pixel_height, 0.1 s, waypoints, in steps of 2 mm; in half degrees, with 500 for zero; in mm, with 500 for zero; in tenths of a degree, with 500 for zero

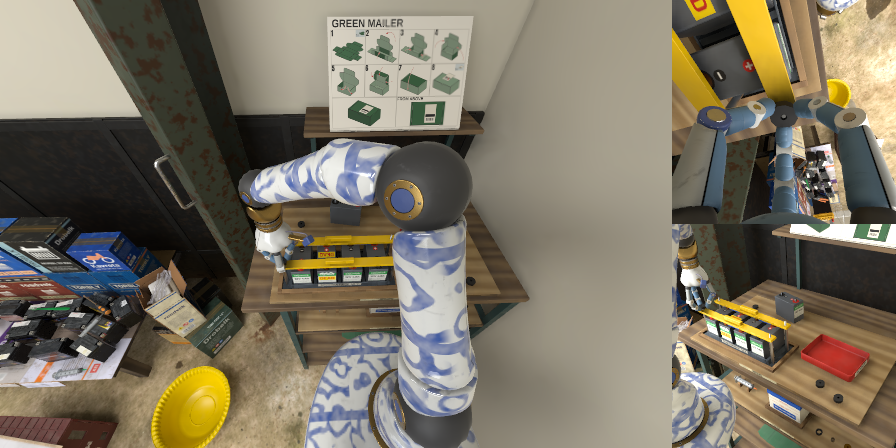R -149 556 370, 1 100 0, -71 1 -71, 21, tips 0 -18 146, 15 10 146, -16 10 146. Base. Camera 1549, 0 74 67, 100 0 0

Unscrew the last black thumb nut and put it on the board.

R280259496499442500486t500514493i486487491m515491492 B500500500
